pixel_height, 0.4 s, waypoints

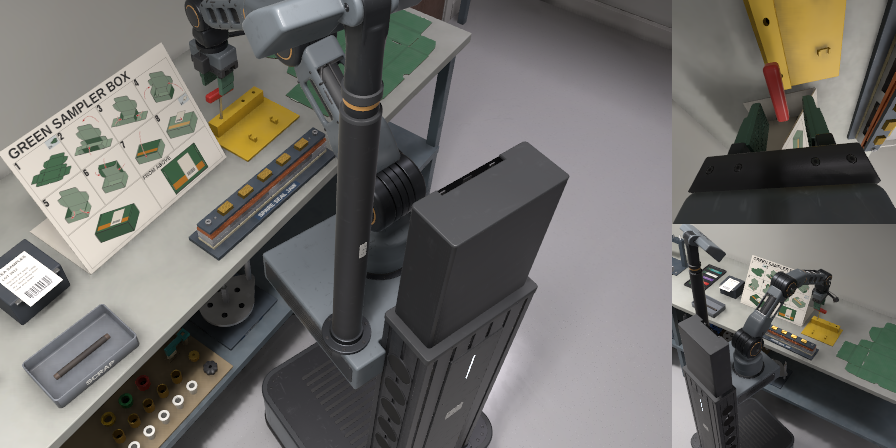R -249 1013 1241, 0 100 0, 78 -1 -62, 44. Base. Camera 1168, 2 77 63, 100 -2 0

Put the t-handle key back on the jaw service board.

R239082188500500499550 B500500500
